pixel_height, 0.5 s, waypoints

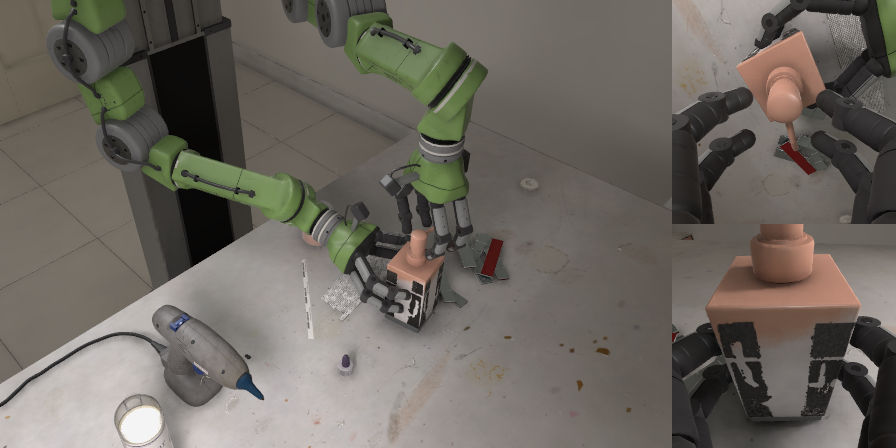R 120 716 687, 80 25 -54, -56 0 -83, 59, tips 19 -37 146, 18 38 146, -18 38 146, -18 -37 146. L 139 616 692, 0 100 0, -47 0 88, 46, tips 18 31 146, 18 -31 147, -18 -31 146, -18 31 147. Camera 782, 0 65 76, 100 0 0

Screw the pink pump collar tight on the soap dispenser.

R410284066500500500485t500526492i501465490m501464489r501534491 L426248138500500500476t500488500i500513500m500513500r500487500
